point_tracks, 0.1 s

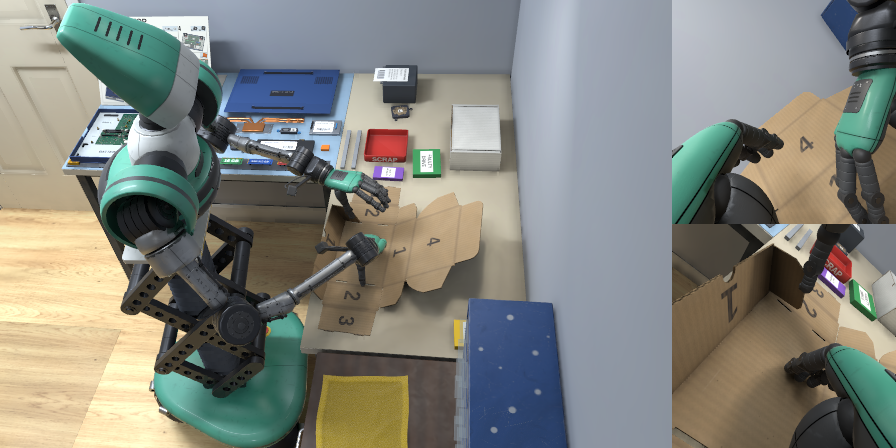R 79 110 1750, 9 66 74, 15 -75 65, 96, tips 16 -7 123, 21 106 124, 4 106 126, -12 106 122, -28 104 102. L 81 -34 1750, 59 73 36, -66 17 73, 96, tips 16 13 123, 21 -106 124, 4 -106 126, -13 -107 122, -28 -104 102. Base. Camera 2170, -9 -68 -73
0: (362.0, 235.0, 1.660)
1: (362.0, 282.1, 1.712)
2: (367.3, 247.6, 1.787)
3: (0.016, -0.007, 0.123)
4: (0.021, 0.106, 0.124)
5: (0.004, 0.106, 0.126)
6: (-0.012, 0.106, 0.122)
7: (-0.028, 0.104, 0.102)
10: (339.2, 176.0, 1.707)
11: (351.0, 214.1, 1.792)
12: (381.4, 205.9, 1.707)
13: (0.016, 0.013, 0.123)
14: (0.021, -0.106, 0.124)
15: (0.004, -0.106, 0.126)
16: (-0.013, -0.107, 0.122)
17: (-0.028, -0.104, 0.102)
base: (0.000, 0.000, 0.000)

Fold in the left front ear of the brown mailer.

0: (362.4, 236.9, 1.667)
1: (361.6, 284.4, 1.715)
2: (367.0, 250.8, 1.793)
3: (0.016, -0.008, 0.124)
5: (0.004, 0.100, 0.127)
10: (346.0, 166.8, 1.700)
11: (359.0, 206.8, 1.779)
12: (386.3, 199.3, 1.686)
13: (0.015, 0.012, 0.123)
15: (0.004, -0.105, 0.126)
